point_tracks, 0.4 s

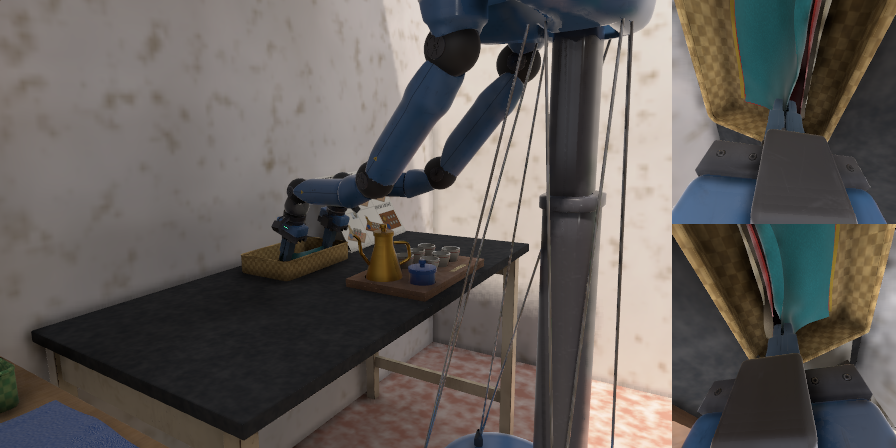R -30 70 1792, -23 89 38, -74 -42 53, 2. L -157 102 1644, -23 89 39, 74 42 -53, 6. Base. Camera 1255, -3 -98 -18
0: (334.3, 211.8, 1.746)
1: (328.5, 245.3, 1.786)
2: (323.8, 242.4, 1.798)
10: (292.0, 221.4, 1.598)
11: (287.3, 257.8, 1.637)
12: (281.5, 254.0, 1.651)
base: (0.000, 0.000, 0.000)

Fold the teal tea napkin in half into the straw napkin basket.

0: (334.8, 211.7, 1.744)
1: (329.8, 245.5, 1.783)
2: (325.5, 243.1, 1.794)
10: (292.9, 221.3, 1.595)
11: (289.2, 258.3, 1.633)
12: (283.1, 254.5, 1.648)
